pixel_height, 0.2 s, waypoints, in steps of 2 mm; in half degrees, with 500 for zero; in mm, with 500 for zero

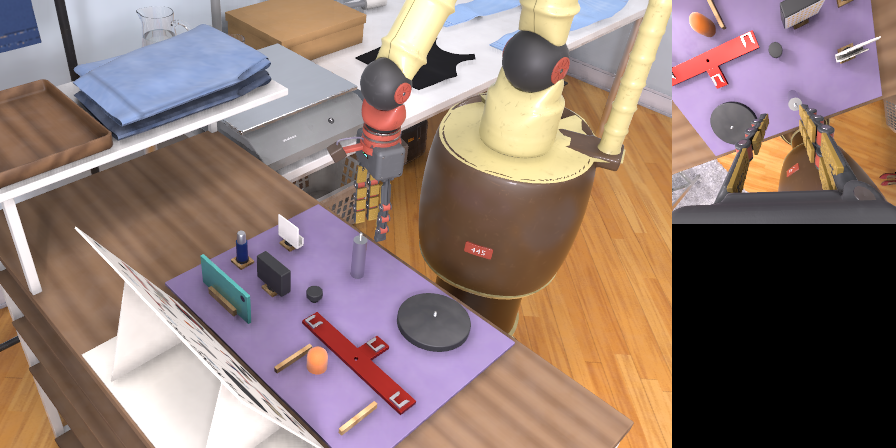R 108 763 967, 1 100 -1, -39 1 92, 50. Camera 1741, 3 62 78, 100 -5 0

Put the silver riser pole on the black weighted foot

R363216489501507501500
